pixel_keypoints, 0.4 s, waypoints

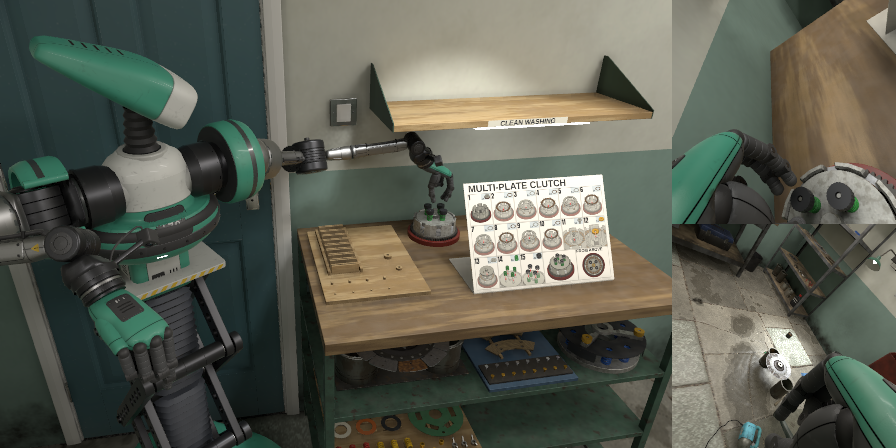R -251 218 740, 10 93 36, 80 14 -58, 5, tips 15 32 125, 16 61 126, 7 43 74, -10 40 66, -21 39 59. L 337 -86 1698, 0 89 45, -89 20 -40, 28, tips 15 -26 124, 24 -68 126, 6 -68 125, -10 -41 66, -21 -40 59. Base. Camera 801, 0 -90 -44

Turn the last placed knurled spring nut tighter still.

R304618500318722501331732498t500500500i501500500m500500500r500500500l500500500 L599407500593462494597455505t500500500i500500500m500500500r500500499l499500499 B500500500
